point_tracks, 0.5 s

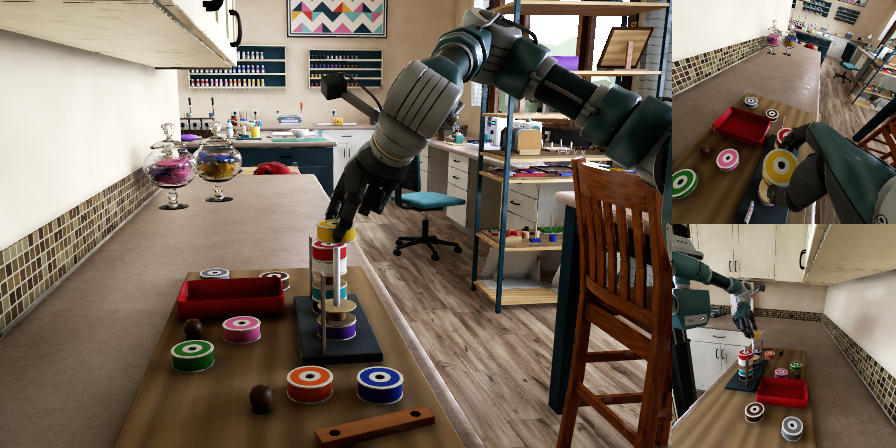R 2 3 807, -40 90 17, -7 -21 97, 49, tips 15 14 124, 24 78 125, 7 79 125, -10 41 57, -21 40 53. Base. Camera 366, 0 -98 -22
0: (371.5, 145.5, 0.786)
1: (338.5, 230.8, 0.773)
2: (334.7, 219.9, 0.840)
3: (0.015, 0.014, 0.124)
4: (0.024, 0.078, 0.125)
5: (0.007, 0.079, 0.125)
6: (-0.010, 0.041, 0.057)
7: (-0.021, 0.040, 0.053)
base: (0.000, 0.000, 0.000)

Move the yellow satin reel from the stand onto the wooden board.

0: (362.3, 145.9, 0.775)
1: (328.3, 231.1, 0.769)
2: (325.9, 222.3, 0.822)
3: (0.015, 0.026, 0.123)
4: (0.023, 0.072, 0.125)
5: (0.007, 0.073, 0.124)
6: (-0.010, 0.043, 0.056)
7: (-0.021, 0.041, 0.051)
